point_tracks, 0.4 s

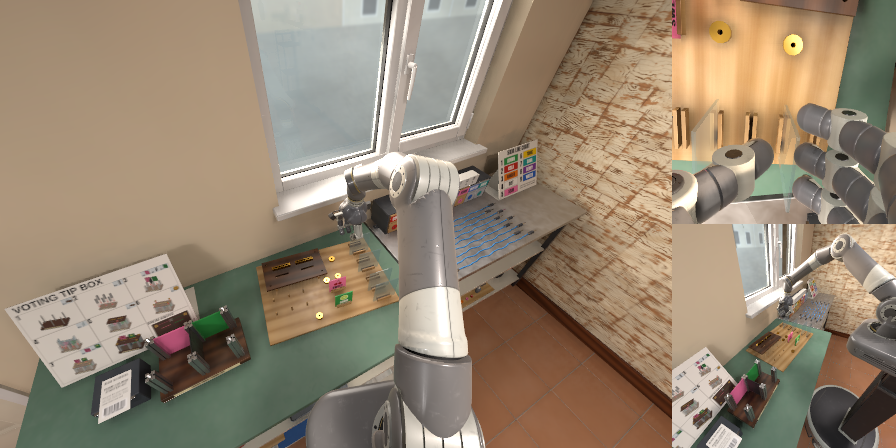R 61 34 1075, -5 65 76, -39 -71 58, 14, tips 0 -20 175, 30 18 178, 0 18 178, -30 18 178. Base. Camera 963, 0 -71 -70
0: (352.9, 211.2, 0.984)
1: (351.8, 234.4, 1.065)
2: (348.2, 228.2, 1.085)
3: (0.000, -0.020, 0.175)
4: (0.030, 0.018, 0.178)
5: (0.000, 0.018, 0.178)
6: (-0.030, 0.018, 0.178)
base: (0.000, 0.000, 0.000)

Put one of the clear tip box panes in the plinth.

0: (363.2, 206.7, 1.019)
1: (361.4, 229.3, 1.101)
2: (358.1, 223.3, 1.121)
6: (-0.030, 0.019, 0.178)
